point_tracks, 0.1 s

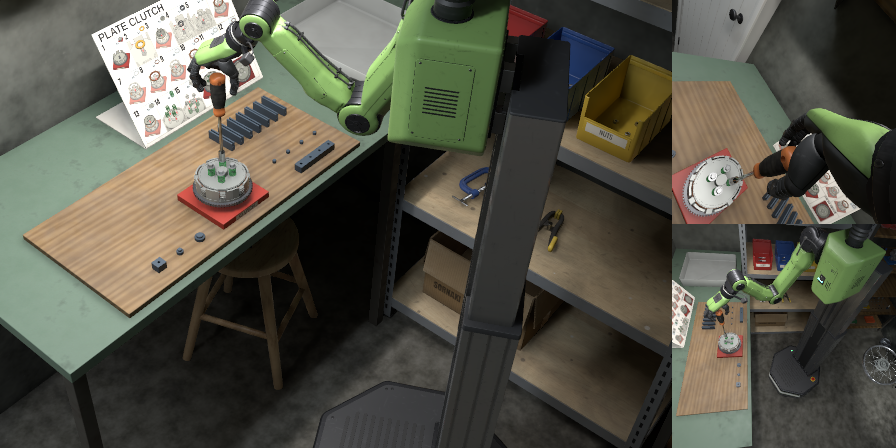R -252 -291 1974, 1 61 79, -97 -20 16, 55, tips 15 12 125, 24 81 125, 6 82 125, -10 40 66. Base. Camera 2317, 4 -73 -69
0: (209.6, 42.6, 1.879)
1: (232.8, 88.9, 1.968)
2: (199.4, 82.8, 1.980)
3: (0.015, 0.012, 0.125)
4: (0.024, 0.081, 0.125)
5: (0.006, 0.082, 0.125)
6: (-0.010, 0.040, 0.066)
base: (0.000, 0.000, 0.000)

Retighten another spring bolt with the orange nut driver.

0: (210.7, 39.0, 1.885)
1: (231.7, 89.8, 1.965)
2: (200.4, 81.0, 1.984)
